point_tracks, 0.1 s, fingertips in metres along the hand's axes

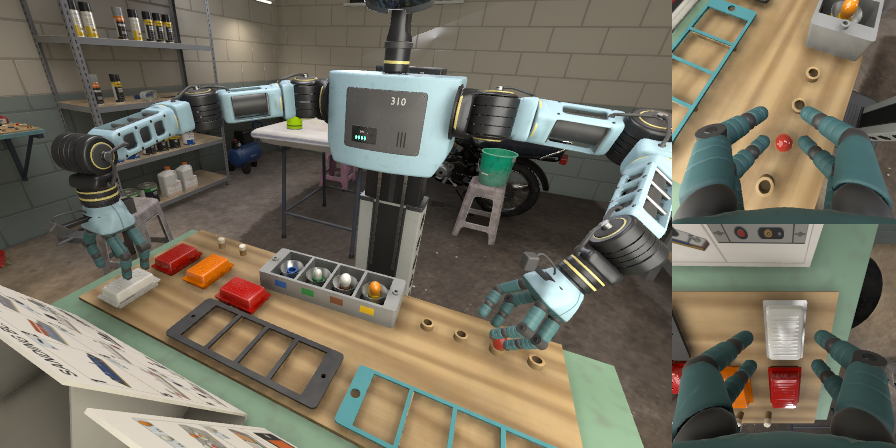R -430 77 633, -4 88 47, -91 -23 36, 63, tips 19 -40 131, 19 40 131, -19 40 131, -19 -40 131. L 278 176 541, -65 66 38, 4 -47 88, 33, tips 19 25 131, 19 -24 131, -19 -24 131, -19 24 131. Base. Camera 464, 4 -88 -47
0: (102.9, 207.2, 0.577)
1: (135.0, 267.2, 0.618)
2: (107.6, 255.9, 0.648)
3 thumb: (0.019, -0.040, 0.131)
4 index: (0.019, 0.040, 0.131)
5 middle: (-0.019, 0.040, 0.131)
6 ring: (-0.019, -0.040, 0.131)
10: (561.5, 284.7, 0.495)
11: (491.1, 314.6, 0.564)
12: (503.9, 337.8, 0.518)
13 thumb: (0.019, 0.025, 0.131)
14 index: (0.019, -0.024, 0.131)
15 middle: (-0.019, -0.024, 0.131)
16 ring: (-0.019, 0.024, 0.131)
base: (0.000, 0.000, 0.000)

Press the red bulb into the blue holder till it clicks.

0: (102.9, 207.1, 0.578)
1: (135.1, 267.0, 0.618)
2: (107.6, 255.8, 0.648)
10: (558.5, 291.4, 0.502)
11: (489.3, 320.4, 0.570)
12: (501.9, 343.8, 0.524)
14 index: (0.019, -0.025, 0.131)
